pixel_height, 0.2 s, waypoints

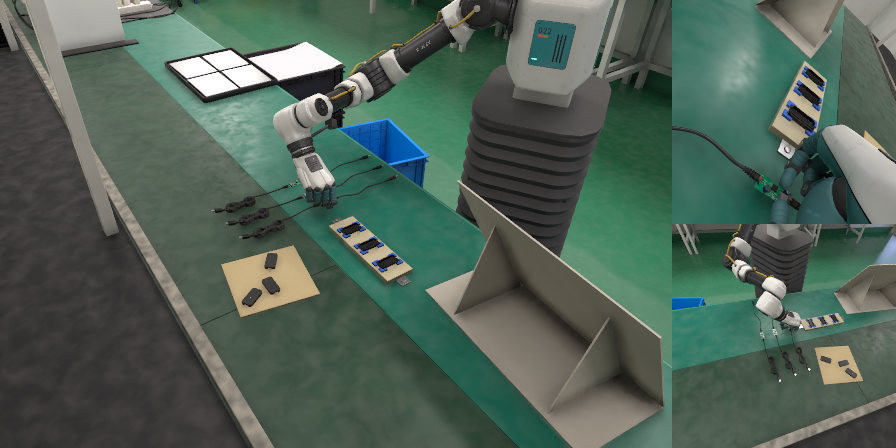R -37 796 1098, 2 100 -3, 55 -3 -83, 6, tips 18 29 106, 19 56 108, 7 45 64, -10 41 58, -22 41 52. Base. Camera 810, 0 61 79, 100 1 0

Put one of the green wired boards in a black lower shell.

R330209027498500502494t500502499i501496497m500500500r501499501l501500500 B500500500
